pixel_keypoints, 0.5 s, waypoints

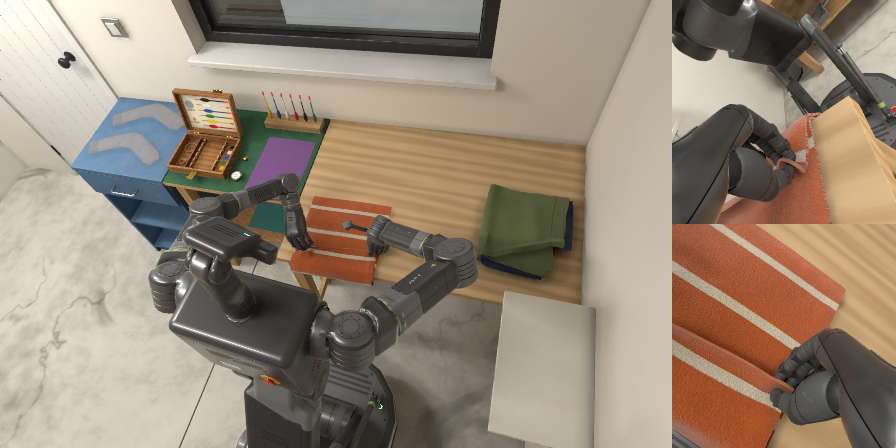R 119 96 1568, -11 75 65, 22 -62 75, 2, tips 16 40 123, 21 58 125, 4 57 125, -13 58 122, -28 59 109. L -117 69 1629, 38 63 67, 11 -75 65, 2, tips 11 -41 123, 21 -56 125, 4 -59 126, -13 -57 122, -28 -58 109. Base. Camera 1401, -15 -53 -83

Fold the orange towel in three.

R540501497533546494536533505t499486501i500508500m500510500r500510500l500511500 L450494499467519504465535495t504514502i500490501m500493499r501490500l500489500 B500500500
